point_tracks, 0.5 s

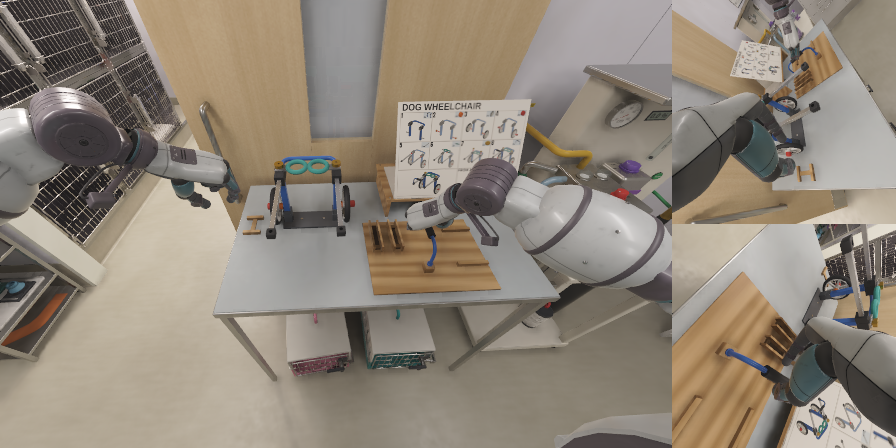R 263 3 707, 39 18 90, -92 10 38, 21, tips 21 29 153, 22 87 155, 9 54 92. L -269 -56 564, -13 41 91, -93 28 -25, 18, tips 21 -31 153, 23 -85 155, 8 -54 93. Head -3 47. Camera 1537, 0 -68 -73
0: (424.7, 215.4, 0.599)
1: (435.3, 223.3, 0.699)
2: (419.9, 224.7, 0.715)
3: (0.021, 0.029, 0.153)
4: (0.022, 0.087, 0.155)
5: (0.009, 0.054, 0.092)
10: (196.8, 166.0, 0.455)
11: (207.8, 200.5, 0.559)
12: (225.4, 196.3, 0.569)
13: (0.021, -0.031, 0.153)
14: (0.023, -0.085, 0.155)
15: (0.008, -0.054, 0.093)
head: (-0.051, 0.820)

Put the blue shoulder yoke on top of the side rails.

0: (424.1, 216.1, 0.611)
1: (434.5, 223.7, 0.712)
2: (419.3, 225.1, 0.727)
10: (197.0, 166.1, 0.455)
11: (207.9, 200.6, 0.559)
12: (225.5, 196.4, 0.569)
14: (0.022, -0.085, 0.155)
